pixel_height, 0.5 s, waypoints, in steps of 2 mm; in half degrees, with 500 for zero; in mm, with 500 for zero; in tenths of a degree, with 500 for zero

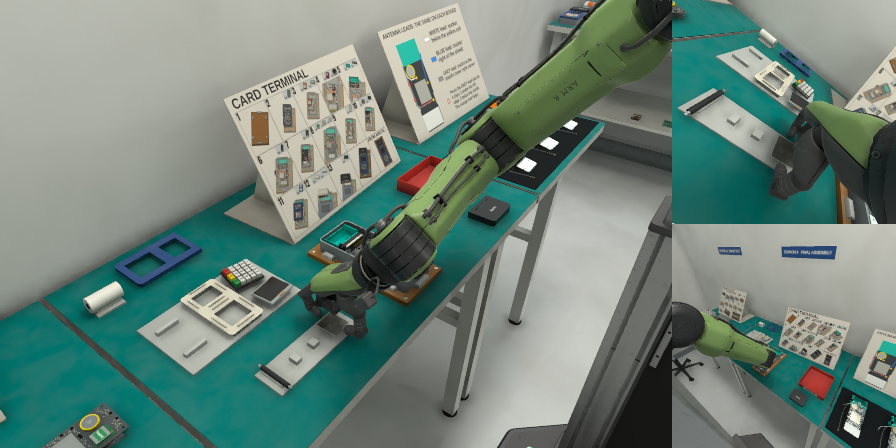R -3 616 601, 0 100 -1, -80 1 61, 29, tips 16 16 107, 16 78 107, 6 43 75, -10 40 66. Base. Camera 1443, 0 57 82, 100 0 0

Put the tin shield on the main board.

R333327410500500500501t500500500i500500500m500500500r500500500 B500500500
